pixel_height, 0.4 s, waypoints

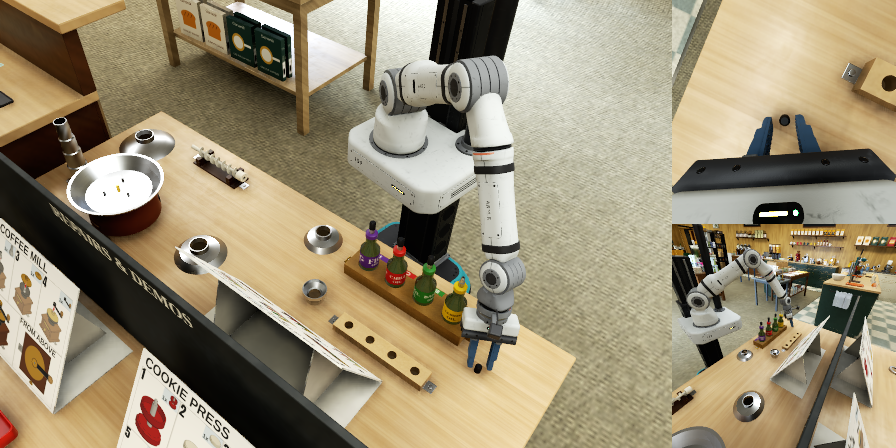R 333 1060 622, -6 94 -33, -99 -1 16, 30. Camera 1086, 1 72 70, 100 -2 0

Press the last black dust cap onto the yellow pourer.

R479362021501500501499
